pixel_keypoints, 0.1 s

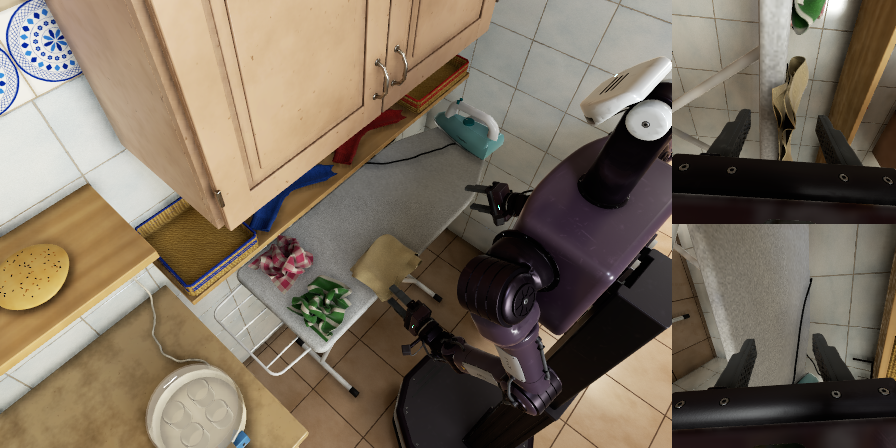R 419 -82 1447, -63 -18 75, -37 -78 -50, 60. L 170 213 1393, -63 -61 49, -3 -60 -80, 70. Base. Camera 2140, -2 -58 -81

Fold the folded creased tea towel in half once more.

R669468500 L581646503553594506552613500 B500500500
